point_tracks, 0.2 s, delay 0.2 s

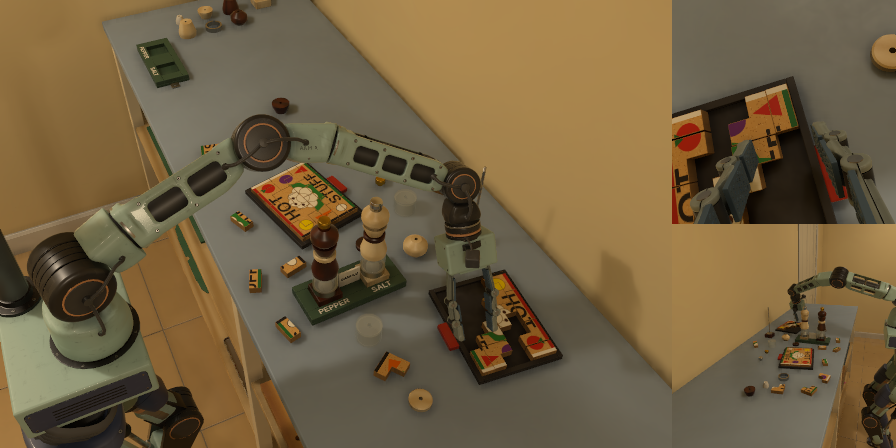R 261 188 1305, 17 93 32, -95 24 -19, 55. Base. Camera 1135, 0 -70 -72
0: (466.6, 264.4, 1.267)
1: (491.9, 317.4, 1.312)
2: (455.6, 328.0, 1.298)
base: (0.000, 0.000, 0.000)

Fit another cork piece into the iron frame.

0: (420.4, 262.9, 1.224)
1: (440.8, 313.1, 1.287)
2: (409.2, 321.2, 1.278)
